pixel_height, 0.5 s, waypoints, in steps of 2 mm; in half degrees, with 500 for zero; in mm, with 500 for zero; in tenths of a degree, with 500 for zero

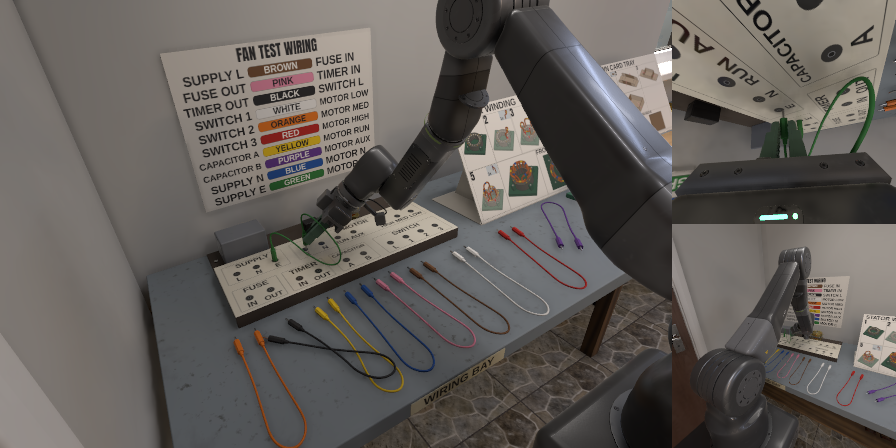R -99 445 735, -72 69 1, -2 -1 -100, 11. Base. Camera 1335, -4 49 87, 100 9 0

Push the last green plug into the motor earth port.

R307234445500500500489 B500500500
